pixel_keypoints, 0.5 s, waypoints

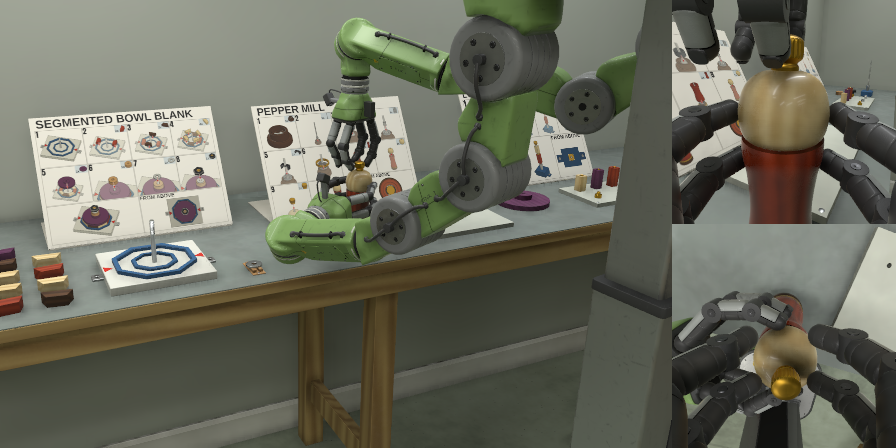R 37 -136 1580, -2 94 34, 71 -23 67, 32, tips 18 -24 146, 18 24 146, -18 24 146, -18 -24 146. L 49 -71 1588, 56 -40 72, 83 20 -53, 55, tips 18 35 146, 18 -36 146, -18 -33 146, -18 32 146. Base. Camera 603, 2 -94 -34

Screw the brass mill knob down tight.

R517322500509408502523401499t500500500i500500500m500501500r500500500 L490482500539455497504444503t500509500i500491500m500489500r500512500
